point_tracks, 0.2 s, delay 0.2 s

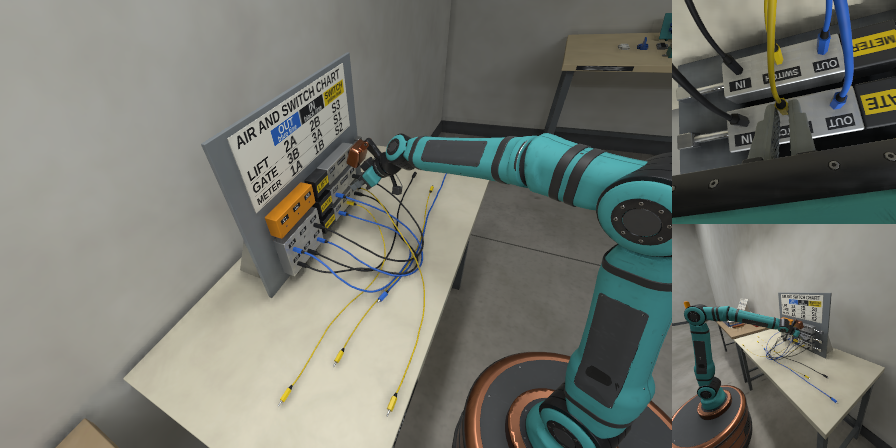R 66 -130 1067, -56 31 77, -49 62 -61, 12. Camera 756, -13 -75 -65
0: (379.0, 167.7, 0.975)
1: (357.1, 181.2, 1.077)
2: (352.8, 186.4, 1.058)

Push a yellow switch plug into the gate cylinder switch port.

0: (378.5, 167.8, 0.977)
1: (355.8, 182.2, 1.075)
2: (353.0, 185.6, 1.062)
